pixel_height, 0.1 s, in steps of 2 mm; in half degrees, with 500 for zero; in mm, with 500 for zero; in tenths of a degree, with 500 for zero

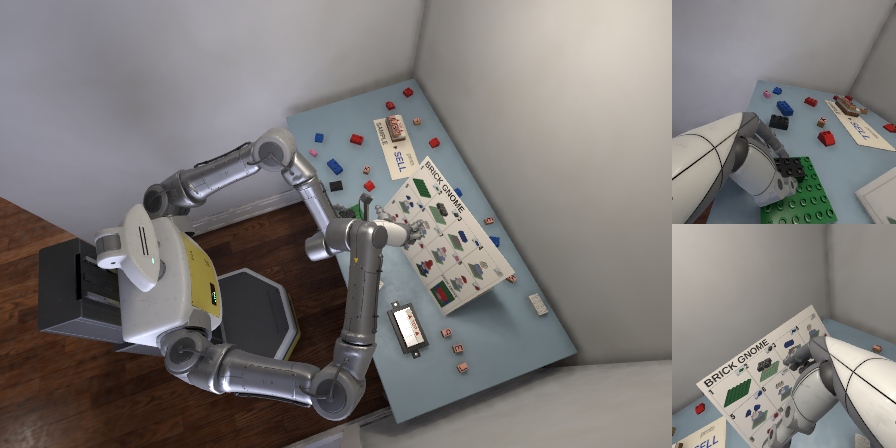R 130 896 419, 21 66 72, 89 18 -42, 104, tips 9 -10 133, 25 112 135, 7 113 135, -11 113 131. L -18 1163 551, 64 69 35, 49 -1 -87, 15, tips 15 -30 134, 18 -73 136, 7 -49 68, -11 -47 60. Base. Camera 1959, -5 91 41, 100 5 0

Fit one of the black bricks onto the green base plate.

R398215532500500500500t500500500 L346214398501500501501t500501500i499500500m500499501r500500500 B500500500
